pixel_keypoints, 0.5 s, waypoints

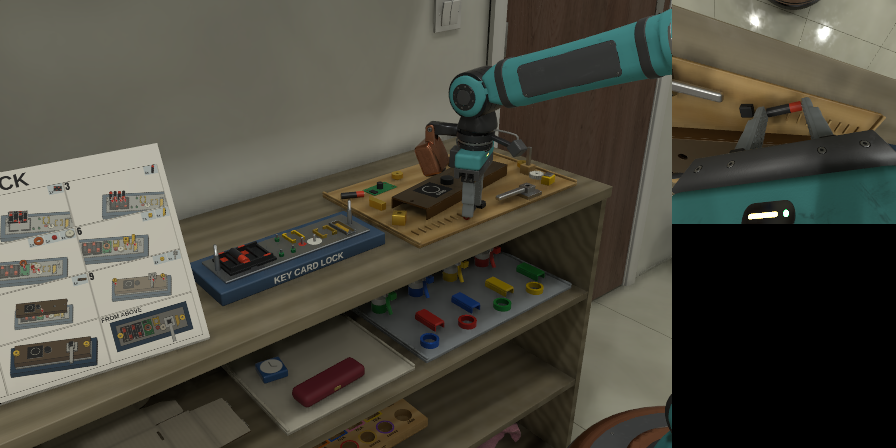R 265 -38 1337, 4 90 43, -42 41 -81, 49. Base. Camera 592, -4 -90 -43

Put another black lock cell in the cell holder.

R618339465622423461608438471 B500500500
